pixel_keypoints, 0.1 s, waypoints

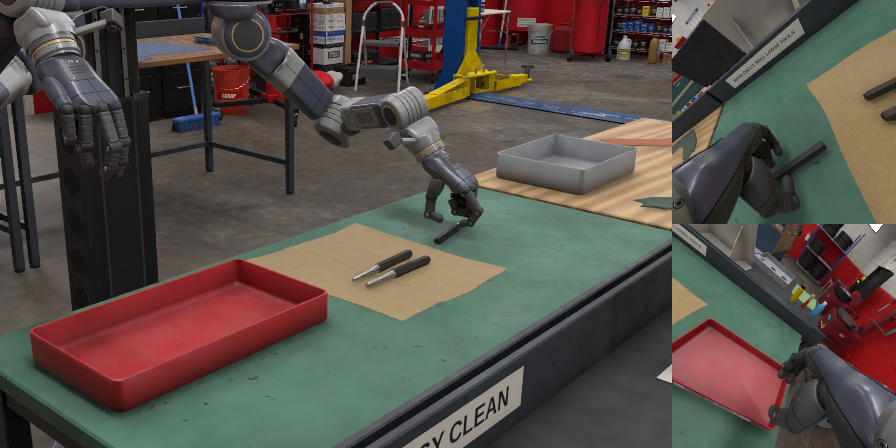R -304 -77 1090, -1 95 32, 72 23 -66, 40, tips 15 19 124, 23 74 125, 6 74 125, -10 40 66, -21 39 59. L 215 5 1580, -1 95 32, -86 -17 48, 19, tips 17 -23 106, 17 -70 108, 6 -44 74, -10 -40 66, -21 -39 59. Base. Camera 520, 1 -95 -32

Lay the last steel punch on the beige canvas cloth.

R257269500251403501278415499t500500500i500500500m500500500r500500500l500500500 L617424503603514504624519502t499501500i500499500m500500500l500500500 B500501500
